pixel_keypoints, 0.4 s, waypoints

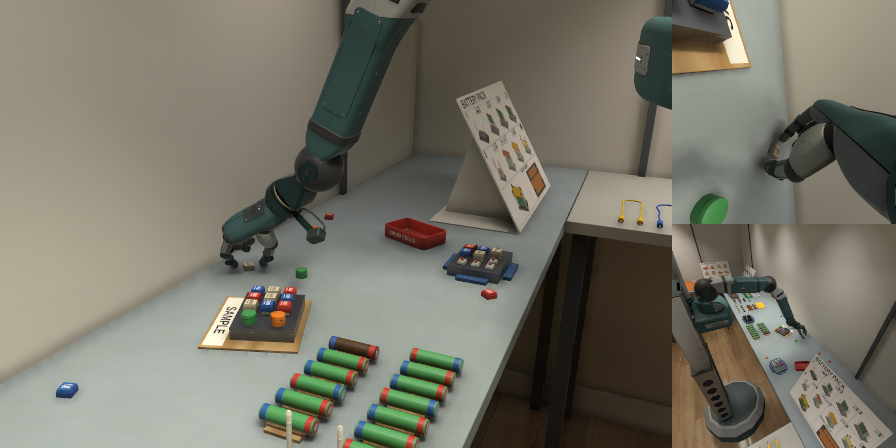R -151 65 1104, -7 66 75, -99 3 -12, 21, tips 15 22 124, 16 72 125, 6 43 74. Base. Camera 426, 1 -95 -31

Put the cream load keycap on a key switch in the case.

R418503489426553503400557497t500500500i500500500m500500500 B500500500
